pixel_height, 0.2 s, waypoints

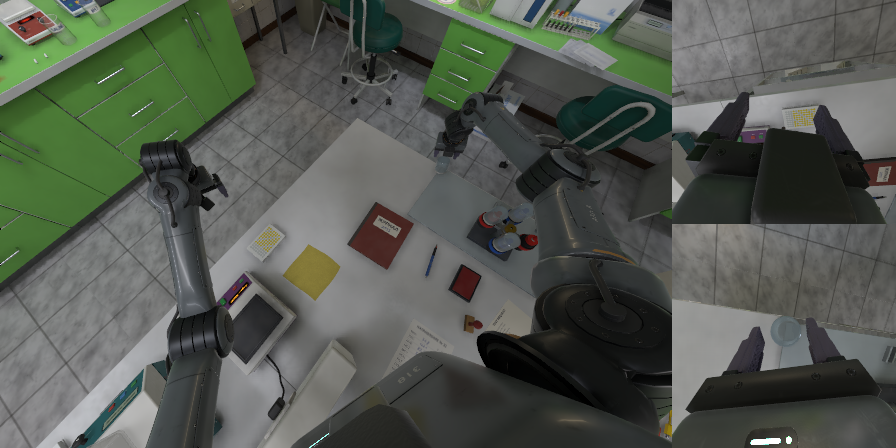R 432 722 577, 28 93 24, 93 -20 -31, 60. L -379 585 305, -16 98 7, 84 10 53, 94. Camera 813, 0 93 36, 100 0 0

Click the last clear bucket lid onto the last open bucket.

R445154088504499497500 L206199228
